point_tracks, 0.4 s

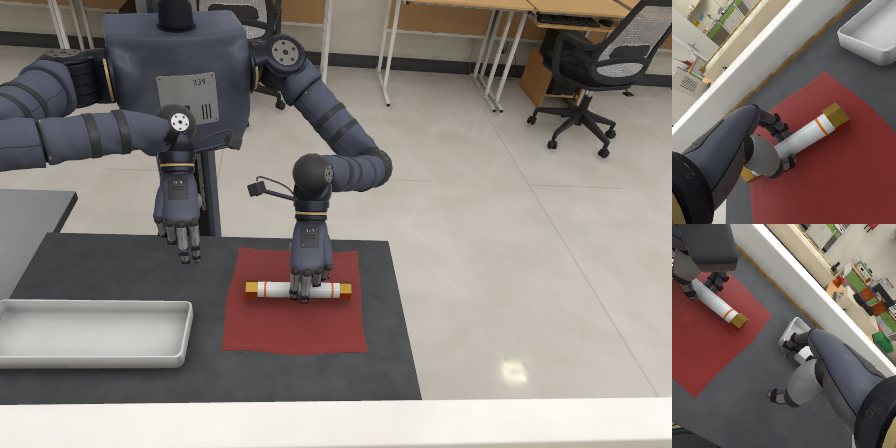R -272 37 921, -9 75 65, 17 66 -74, 57, tips 15 11 124, 24 83 126, 6 83 125, -10 40 66, -21 39 60. L -70 123 933, -9 76 64, -5 -65 76, 24, tips 16 -26 124, 24 -65 125, 6 -65 125, -10 -43 56, -22 -42 51. Base. Camera 739, 9 -76 -65
0: (184.2, 192.2, 0.843)
1: (192.3, 229.0, 0.950)
2: (190.4, 257.0, 0.893)
3: (0.015, 0.011, 0.124)
4: (0.024, 0.083, 0.126)
5: (0.006, 0.083, 0.125)
6: (-0.010, 0.040, 0.066)
7: (-0.021, 0.039, 0.060)
10: (301.6, 241.0, 0.856)
11: (298.8, 278.5, 0.950)
12: (298.7, 295.7, 0.917)
13: (0.016, -0.026, 0.124)
14: (0.024, -0.065, 0.125)
15: (0.006, -0.065, 0.125)
16: (-0.010, -0.043, 0.056)
17: (-0.022, -0.042, 0.051)
base: (0.000, 0.000, 0.000)

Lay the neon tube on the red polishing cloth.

0: (184.3, 192.2, 0.843)
1: (192.3, 229.0, 0.950)
2: (190.4, 257.1, 0.893)
3: (0.015, 0.011, 0.125)
5: (0.006, 0.084, 0.125)
10: (301.3, 245.3, 0.863)
11: (298.5, 284.8, 0.952)
12: (298.4, 296.2, 0.930)
13: (0.015, -0.034, 0.122)
14: (0.023, -0.061, 0.124)
15: (0.006, -0.061, 0.124)
16: (-0.010, -0.043, 0.055)
17: (-0.021, -0.041, 0.052)
